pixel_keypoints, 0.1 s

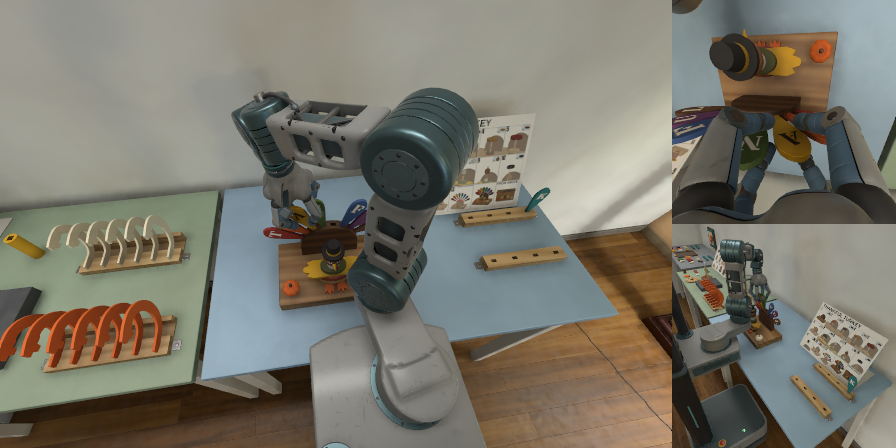R -83 -23 667, 16 56 82, -79 -43 45, 40, tips 0 -29 158, 30 0 158, 0 30 158, -30 0 157. Base. Head -7 54. Camera 742, 0 -59 -81

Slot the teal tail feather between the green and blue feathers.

R449432493473489496457476492t500500500i500500500m500500500r500500500 B500500500
